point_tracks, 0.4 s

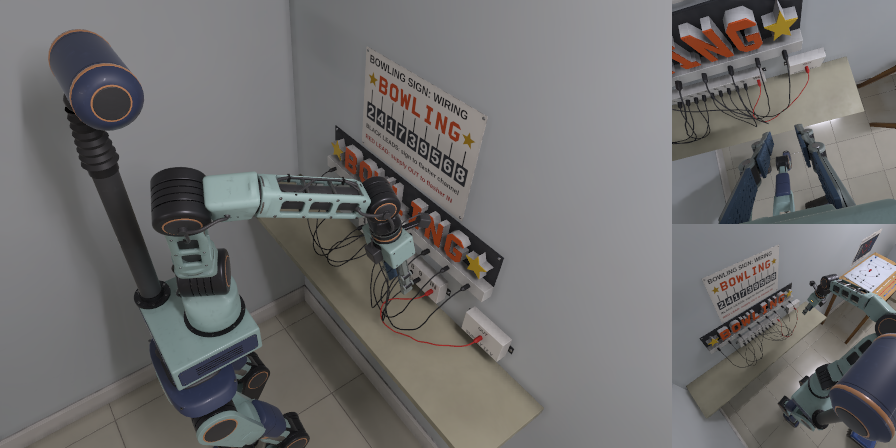R 142 125 1140, 23 61 76, 56 56 -61, 40. Base. Camera 1205, 1 -73 -68
0: (389.9, 247.9, 1.049)
1: (389.0, 269.8, 1.158)
2: (405.8, 286.1, 1.122)
base: (0.000, 0.000, 0.000)

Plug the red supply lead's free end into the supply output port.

0: (383.6, 242.6, 1.043)
1: (382.4, 264.9, 1.153)
2: (399.1, 281.4, 1.117)
